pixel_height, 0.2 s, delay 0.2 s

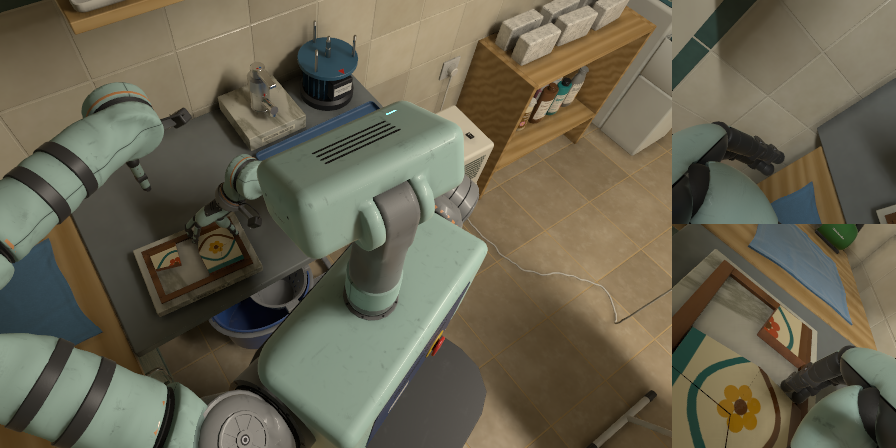R -225 970 574, 2 100 0, -98 2 -20, 78, tips 12 -6 104, 17 84 106, 4 85 105. L -298 618 480, 0 100 0, 80 0 -60, 81, tips 13 10 103, 18 -89 104, 3 -90 105. Base. Camera 1016, 4 84 53, 100 -5 0

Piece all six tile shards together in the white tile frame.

R227223069500500500502t501499500i500502500m500502500 L122168399500500500500 B500500500
